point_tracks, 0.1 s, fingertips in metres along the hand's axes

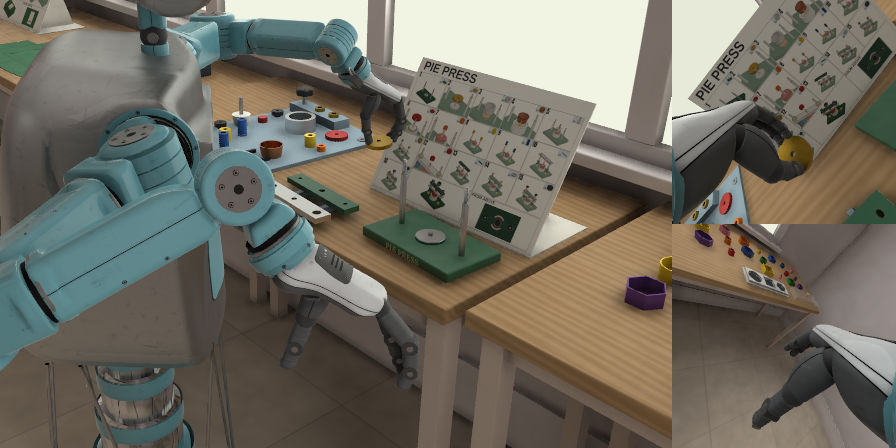R 10 141 816, -2 90 44, 99 8 -12, 96, tips 15 -12 123, 21 106 124, 4 106 125. L 92 -179 1647, -4 90 44, -88 18 -43, 38, tips 15 -19 125, 24 -72 125, 7 -72 125. Base. Camera 710, 1 -90 -44
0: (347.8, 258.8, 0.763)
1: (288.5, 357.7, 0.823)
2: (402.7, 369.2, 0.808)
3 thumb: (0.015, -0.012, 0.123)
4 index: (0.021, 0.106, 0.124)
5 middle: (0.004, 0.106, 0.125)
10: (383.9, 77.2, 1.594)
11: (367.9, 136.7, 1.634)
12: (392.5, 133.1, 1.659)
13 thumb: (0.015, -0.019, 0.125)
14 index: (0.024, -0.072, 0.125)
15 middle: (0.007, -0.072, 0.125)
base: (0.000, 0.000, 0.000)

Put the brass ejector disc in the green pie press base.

0: (347.7, 259.1, 0.762)
1: (288.5, 358.0, 0.823)
2: (402.7, 369.4, 0.808)
10: (402.4, 78.4, 1.549)
11: (389.0, 139.3, 1.591)
12: (407.1, 136.2, 1.611)
13 thumb: (0.020, -0.052, 0.114)
14 index: (0.022, -0.058, 0.122)
15 middle: (0.006, -0.059, 0.121)
